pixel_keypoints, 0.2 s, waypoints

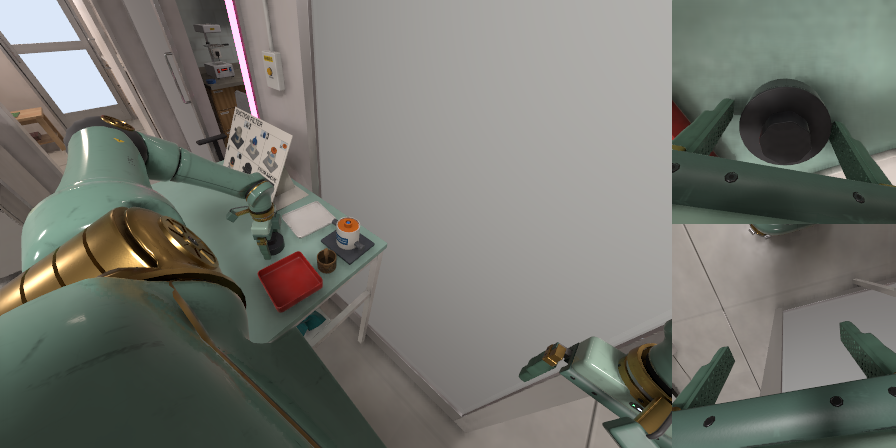R 336 261 325, 0 73 68, -66 -51 55, 110. L -212 61 755, -1 73 69, 1 -69 73, 99. Base. Head 49 43. Camera 579, 0 -73 -68

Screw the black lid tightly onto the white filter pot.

R817745500 L427485500437512485431541517 B500500500
